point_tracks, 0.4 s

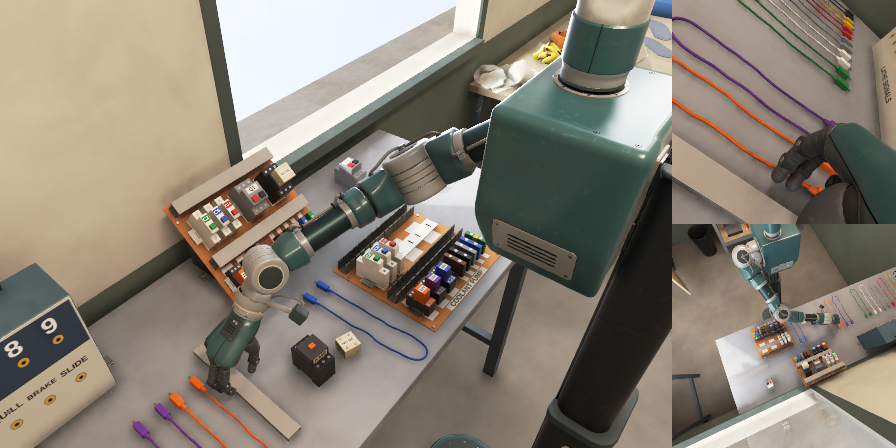R -179 285 975, 2 76 65, -67 49 -56, 39, tips 15 20 124, 24 73 125, 6 74 125, -10 40 66, -21 39 59. Base. Camera 883, -3 -76 -65
0: (229.5, 335.8, 0.897)
1: (251.1, 365.8, 0.991)
2: (226.6, 386.6, 0.958)
3: (0.015, 0.020, 0.124)
4: (0.024, 0.073, 0.125)
5: (0.006, 0.074, 0.125)
6: (-0.010, 0.040, 0.066)
7: (-0.021, 0.039, 0.059)
base: (0.000, 0.000, 0.000)

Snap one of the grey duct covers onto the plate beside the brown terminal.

0: (230.1, 336.8, 0.900)
1: (251.6, 366.6, 0.994)
2: (227.2, 387.3, 0.961)
3: (0.015, 0.019, 0.124)
4: (0.024, 0.074, 0.125)
6: (-0.011, 0.041, 0.066)
